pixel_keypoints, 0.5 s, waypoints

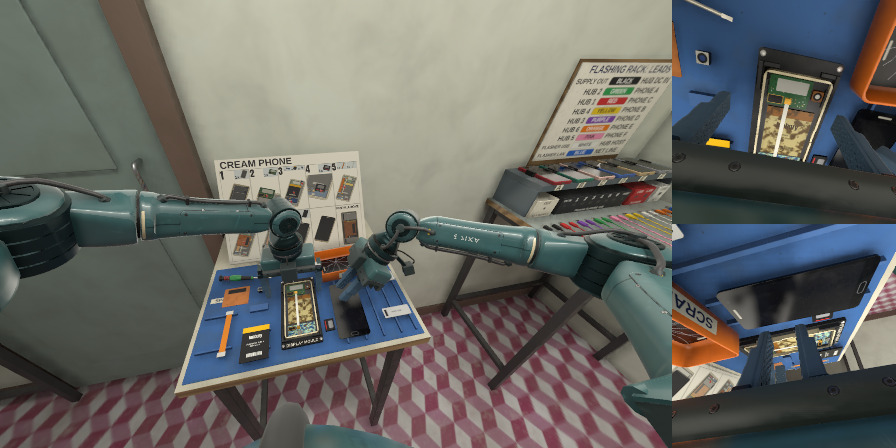R 18 155 527, -56 73 38, 20 57 -80, 25. L -103 157 546, 1 82 57, 98 -10 14, 110. Base. Camera 480, 0 -82 -58

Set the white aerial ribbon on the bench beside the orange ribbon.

R538545499 L452539504484587505431600500
